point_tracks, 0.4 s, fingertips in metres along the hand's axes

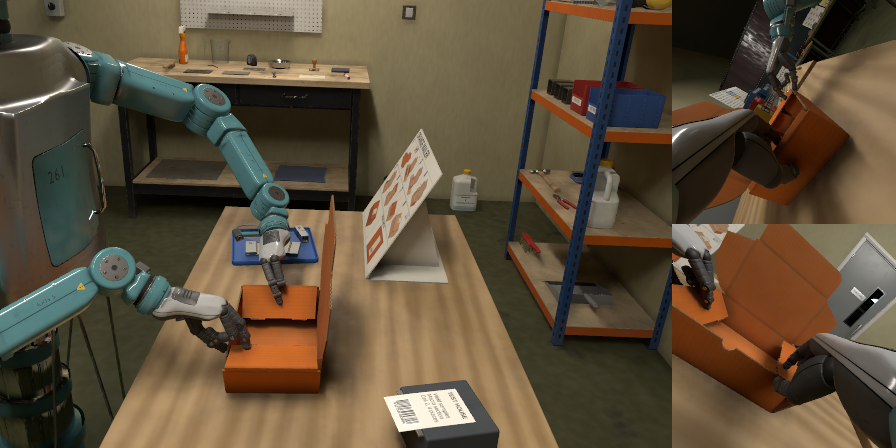R -190 207 1028, 29 85 44, 96 -24 -16, 3, tips 18 47 120, 14 88 126, 6 43 75. L -113 146 1234, 23 97 0, -1 1 100, 12, tips 15 -32 124, 15 -75 125, 6 -44 71. Base. Camera 657, 4 -93 -38
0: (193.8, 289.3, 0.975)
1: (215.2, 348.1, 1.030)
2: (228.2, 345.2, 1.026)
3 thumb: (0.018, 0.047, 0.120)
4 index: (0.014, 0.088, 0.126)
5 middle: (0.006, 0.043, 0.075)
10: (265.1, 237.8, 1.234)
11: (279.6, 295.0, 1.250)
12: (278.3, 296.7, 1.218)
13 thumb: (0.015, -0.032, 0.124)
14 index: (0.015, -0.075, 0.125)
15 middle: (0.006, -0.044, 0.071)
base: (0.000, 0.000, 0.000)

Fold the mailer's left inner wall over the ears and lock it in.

0: (194.7, 290.2, 0.975)
1: (216.3, 348.9, 1.030)
2: (227.8, 346.4, 1.027)
3 thumb: (0.018, 0.048, 0.120)
4 index: (0.015, 0.085, 0.126)
5 middle: (0.006, 0.044, 0.075)
10: (265.1, 246.0, 1.236)
11: (279.2, 302.7, 1.252)
12: (278.5, 304.5, 1.232)
13 thumb: (0.015, -0.036, 0.123)
14 index: (0.015, -0.069, 0.125)
15 middle: (0.006, -0.043, 0.071)
